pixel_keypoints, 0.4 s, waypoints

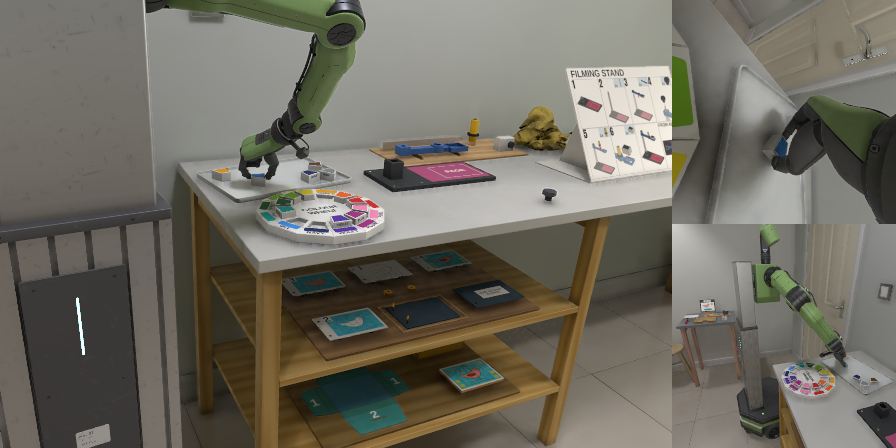R -189 -118 1475, -8 57 82, -100 -3 -8, 17, tips 15 23 124, 16 68 125, 6 44 71, -10 41 63. Base. Camera 488, 6 -92 -38

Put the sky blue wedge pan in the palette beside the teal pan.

R423365501426420498417419498t501514497i502488497m500500496r500500496 B500500500
